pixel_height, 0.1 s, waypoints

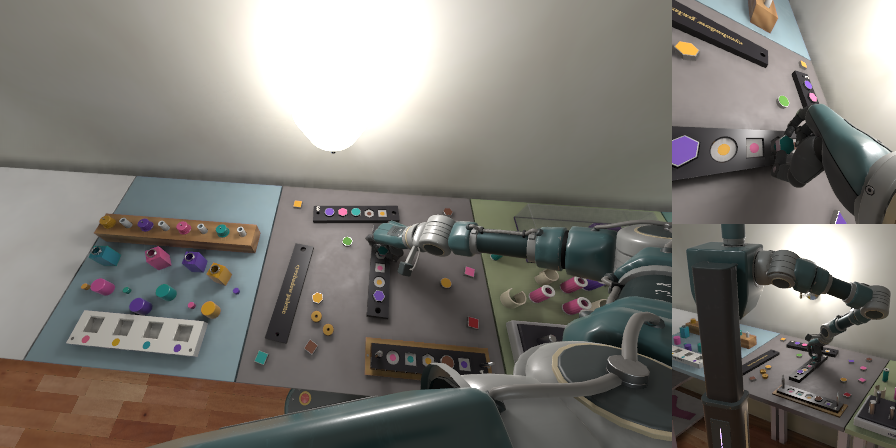R 131 722 346, 0 100 0, -79 0 62, 13, tips 17 28 106, 18 67 108, 7 45 63, -10 42 56, -22 42 51. Base. Camera 753, 0 85 52, 100 0 0

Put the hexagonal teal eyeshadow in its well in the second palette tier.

R381252028500500500487t501505498i501495498m500500501r500499501l500500500 B499500500
